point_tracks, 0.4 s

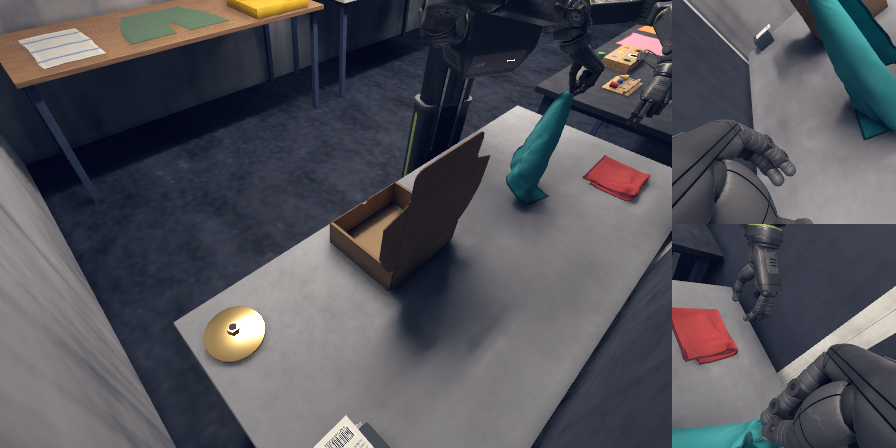R 629 -352 974, -1 70 72, 95 24 -22, 0, tips 13 32 105, 20 37 104, 7 41 107, -9 36 47, -18 35 43. L 864 -306 1076, -2 70 72, 60 -56 56, 36, tips 13 -15 104, 20 -63 106, 5 -64 105, -8 -33 55, -18 -33 50. Base. Camera 796, 1 -70 -71
0: (599.1, 40.5, 0.888)
1: (571.2, 88.0, 0.976)
2: (579.5, 89.2, 0.972)
3: (0.013, 0.032, 0.105)
4: (0.020, 0.037, 0.104)
5: (0.007, 0.041, 0.107)
6: (-0.009, 0.036, 0.047)
7: (-0.018, 0.035, 0.043)
10: (660.3, 76.5, 0.990)
11: (635.1, 113.3, 1.092)
12: (632.1, 121.1, 1.060)
13: (0.013, -0.015, 0.104)
14: (0.020, -0.063, 0.106)
15: (0.005, -0.064, 0.105)
16: (-0.008, -0.033, 0.055)
17: (-0.018, -0.033, 0.050)
base: (0.000, 0.000, 0.000)

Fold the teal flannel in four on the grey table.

0: (599.9, 78.5, 0.900)
1: (572.2, 122.1, 0.988)
2: (580.6, 123.5, 0.983)
3: (0.014, 0.048, 0.098)
4: (0.017, 0.031, 0.102)
5: (0.004, 0.031, 0.101)
10: (651.6, 83.6, 0.998)
11: (627.4, 119.5, 1.100)
12: (624.2, 127.4, 1.068)
